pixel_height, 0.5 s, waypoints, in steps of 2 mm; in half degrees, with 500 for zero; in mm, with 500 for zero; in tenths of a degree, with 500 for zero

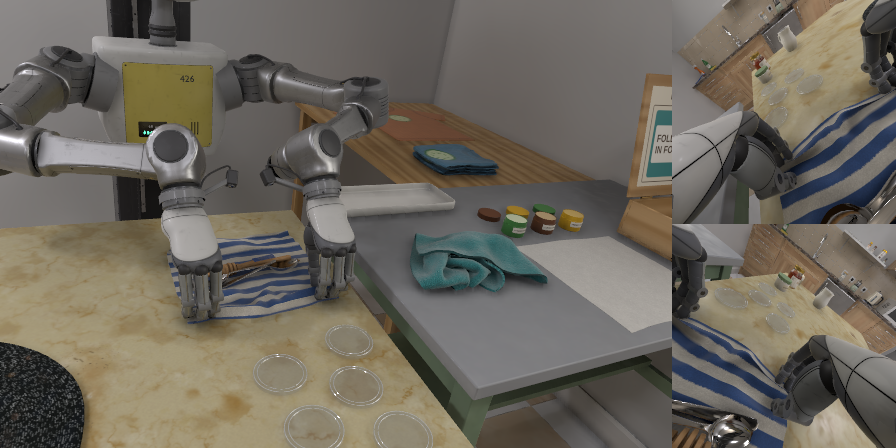R -145 469 637, 1 100 0, 44 -1 -90, 20, tips 15 31 134, 25 68 136, 6 66 136, -11 62 132. L 31 469 723, 0 100 -1, -43 1 90, 17, tips 16 -34 134, 25 -69 135, 6 -66 135, -11 -63 132. Base. Camera 1245, 6 44 90, 99 -13 0

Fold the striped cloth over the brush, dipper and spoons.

R201302386501500501482t502509500i500487500m500491500r500489500 L316284386501500500485t501494500i500509500m500510500r500512500 B500500500
